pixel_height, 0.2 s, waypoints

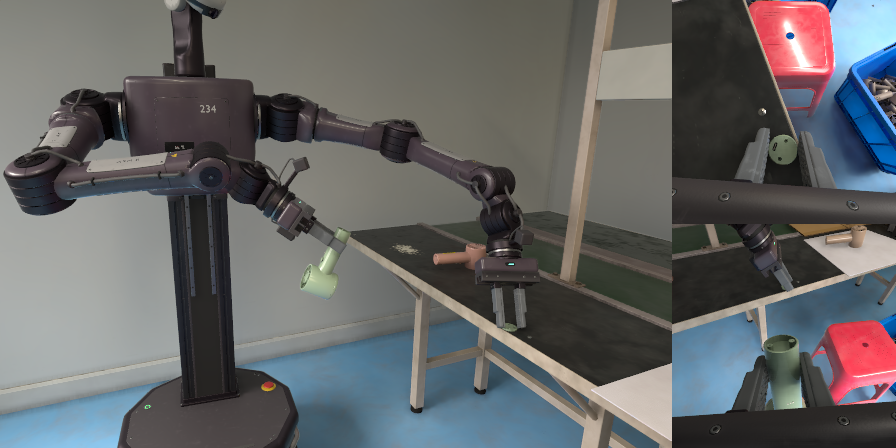R 8 251 830, 83 56 -8, -2 -11 -99, 28. L 338 391 792, -2 85 -53, -100 -1 2, 28. Camera 406, 0 25 97, 100 -1 0

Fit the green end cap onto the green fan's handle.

R338243155500500500472 L510321015500500500496
